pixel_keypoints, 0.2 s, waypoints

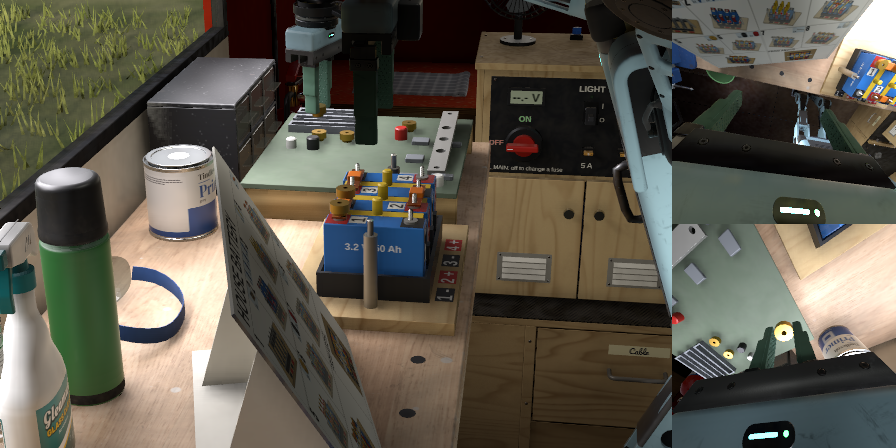R -28 -186 1690, 0 92 39, -46 35 -82, 25. L 39 -110 1103, 2 92 39, 17 -38 91, 110. Base. Camera 669, -2 -92 -39

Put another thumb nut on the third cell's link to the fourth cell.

R489199462490316458490322468 L537155500 B500500500
